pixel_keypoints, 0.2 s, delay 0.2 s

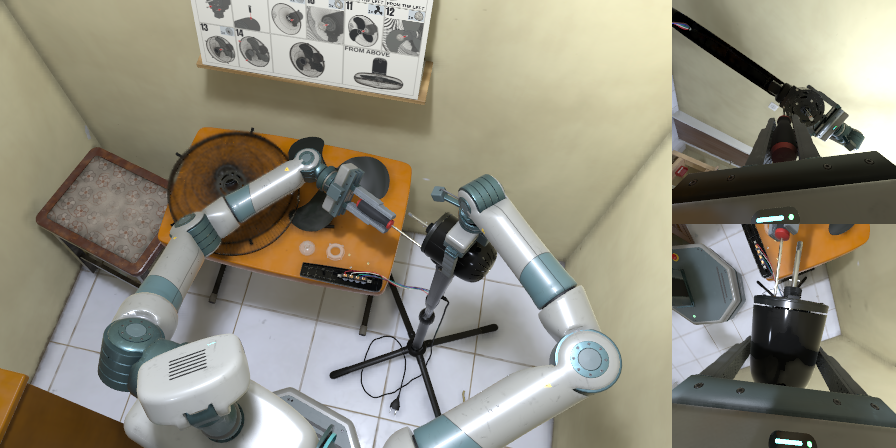R 287 65 1377, 6 44 89, 67 -68 30, 108. L 122 -6 1483, 74 56 -37, 40 -81 -43, 30. Base. Camera 2259, -3 -44 -90

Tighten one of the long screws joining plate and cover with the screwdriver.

R633506500610569501642515499 L512455501551491511547497490 B500500500
